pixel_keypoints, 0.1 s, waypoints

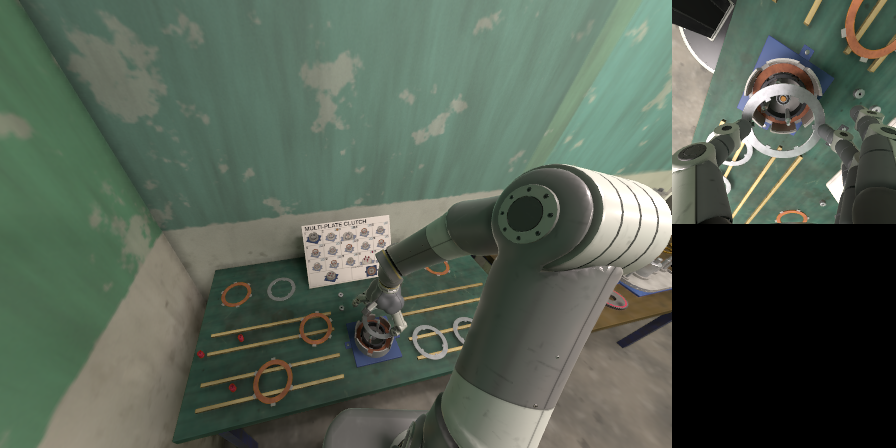R 152 316 783, 0 78 63, -63 -49 61, 92, tips 0 -57 176, 30 95 176, 0 58 179, -30 95 177. Base. Camera 865, 0 -78 -63

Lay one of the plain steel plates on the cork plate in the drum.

R542612486549659494528628480t500508500i500500500m500488500r500500499 B500500500
